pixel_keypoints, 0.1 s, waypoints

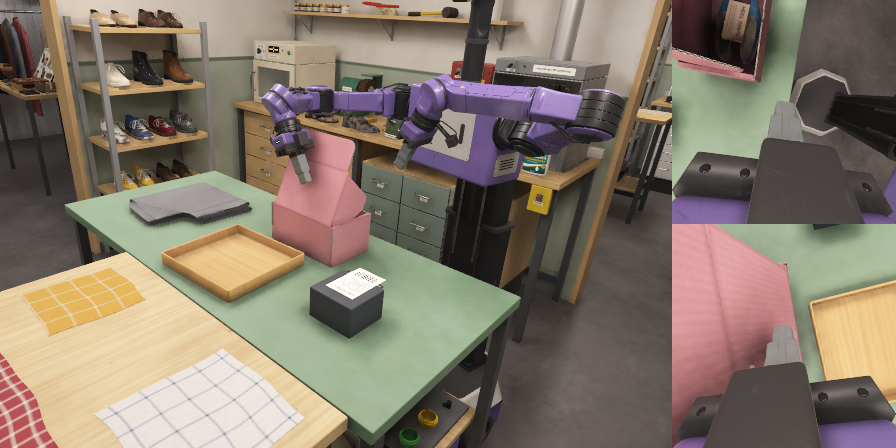R -81 -119 1231, 31 95 5, -68 26 -68, 0. L 171 -161 1240, -35 70 63, 68 -27 68, 0. Base. Camera 607, 5 -91 -41

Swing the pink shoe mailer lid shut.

R469381533485442531481444532 L579354514560408513556410513 B500500500
